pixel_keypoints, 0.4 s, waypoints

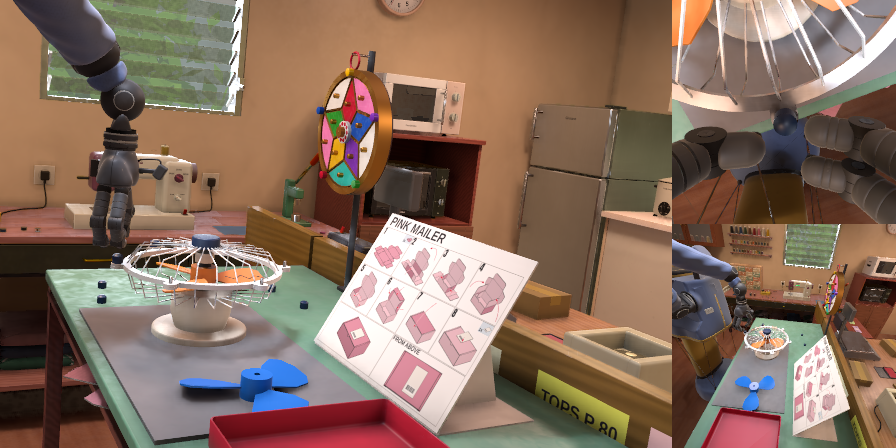R -406 37 1358, -10 98 17, 4 17 -98, 24, tips 0 -24 158, 15 23 160, -15 23 160. Base. Camera 1333, 10 -98 -16

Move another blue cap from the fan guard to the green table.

R281458505281550503276556507t500501500i500499500m500499500 B500500500
